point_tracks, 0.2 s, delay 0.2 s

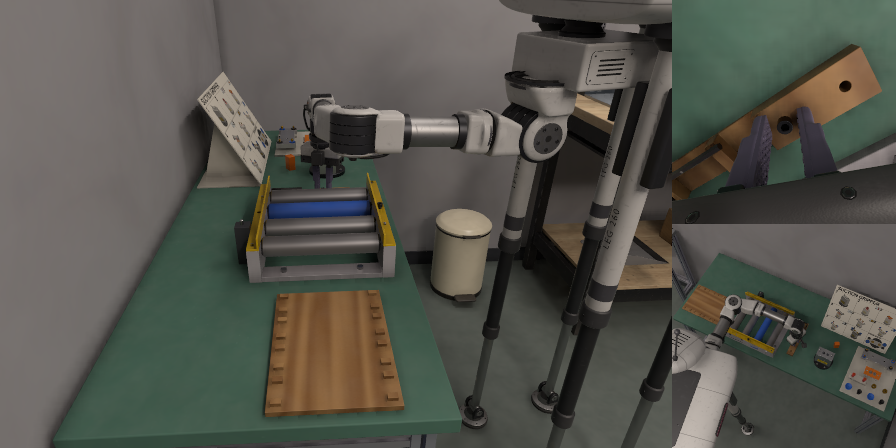R -36 -107 1308, 1 88 47, 95 14 -29, 23. Base. Camera 553, -1 -88 -47
0: (321.1, 144.1, 1.251)
1: (315.0, 184.0, 1.314)
2: (329.4, 185.9, 1.302)
base: (0.000, 0.000, 0.000)

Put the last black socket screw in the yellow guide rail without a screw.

0: (321.2, 144.1, 1.251)
1: (318.8, 184.5, 1.311)
2: (325.5, 185.4, 1.305)
